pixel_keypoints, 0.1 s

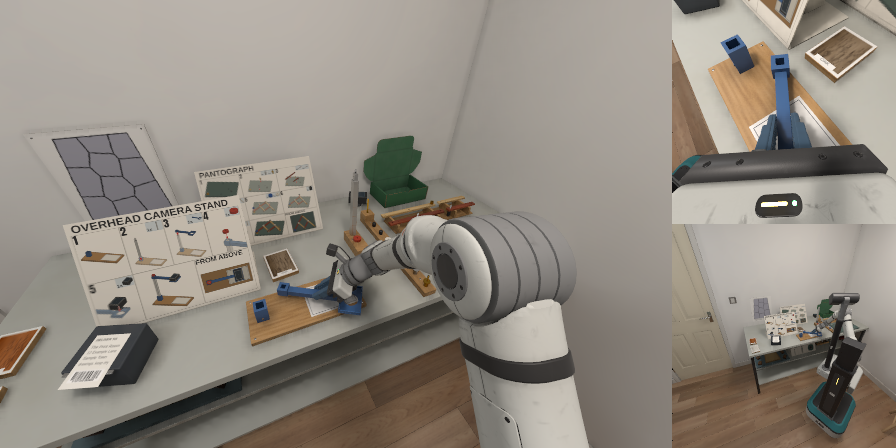R -52 196 726, -70 51 50, 14 -59 79, 19. Base. Head 42 36. Camera 635, 0 -81 -59

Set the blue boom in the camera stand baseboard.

R511576505481606515482597494 E499500
